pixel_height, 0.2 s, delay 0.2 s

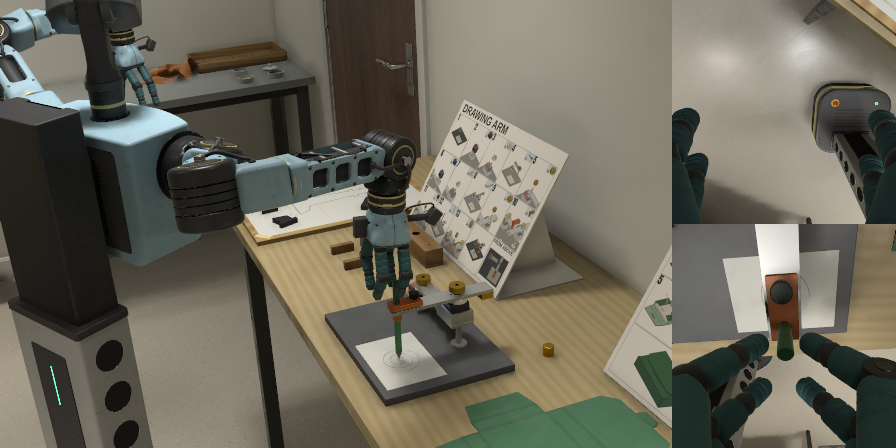R 27 670 1263, -7 100 -2, 27 0 -96, 20, tips 18 -18 131, 19 18 131, -19 17 131, -19 -17 131. L -526 540 2043, 0 100 0, 77 0 -64, 112, tips 19 66 131, 19 -66 131, -19 -66 131, -19 66 131. Base. Camera 830, -3 40 91, 100 8 0

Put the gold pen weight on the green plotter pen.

R391267190500500500508t500496500i500504499m500505500r500495500 L131098290500500500500 B500500500
